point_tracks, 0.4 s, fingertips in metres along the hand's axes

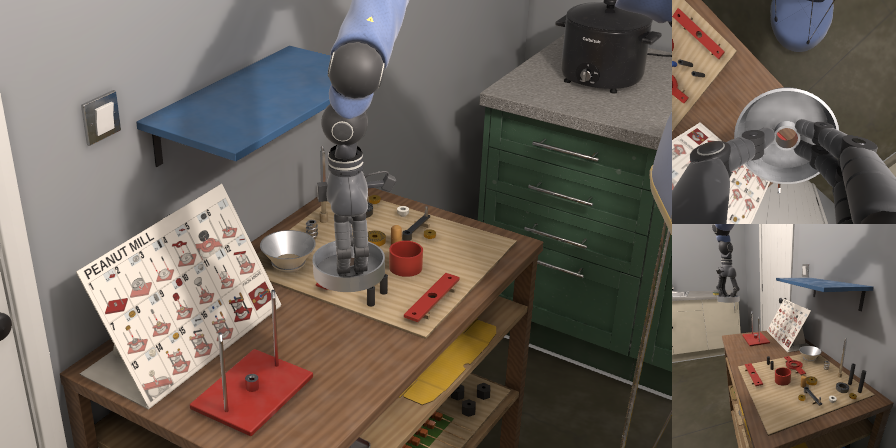R 23 60 1850, 3 86 50, 13 50 -86, 24, tips 0 -23 176, 15 24 178, -15 24 178. Base. Camera 2129, -1 -86 -51
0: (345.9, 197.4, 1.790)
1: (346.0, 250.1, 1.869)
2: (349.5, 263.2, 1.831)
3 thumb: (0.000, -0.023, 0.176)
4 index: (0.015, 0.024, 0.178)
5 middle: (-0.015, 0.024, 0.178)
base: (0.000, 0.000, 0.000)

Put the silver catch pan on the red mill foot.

0: (289.7, 205.6, 1.847)
1: (296.7, 258.7, 1.919)
2: (289.2, 266.8, 1.896)
3 thumb: (0.000, -0.010, 0.171)
4 index: (0.015, 0.013, 0.174)
5 middle: (-0.015, 0.013, 0.174)
